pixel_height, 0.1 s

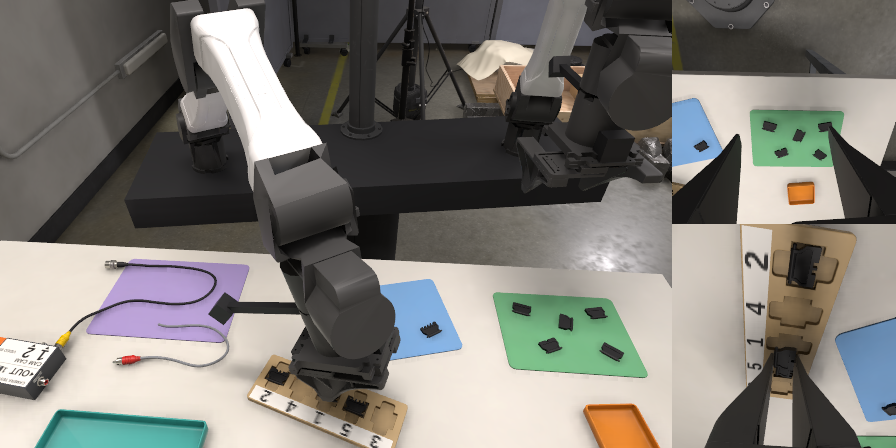R -16 482 287, 27 95 -15, 37 4 93, 17. L 287 345 501, 1 100 -3, 100 -1 4, 75. Camera 513, -1 64 77, 100 1 0

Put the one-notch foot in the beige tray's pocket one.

R328387029500497500498 L554182168500500500500
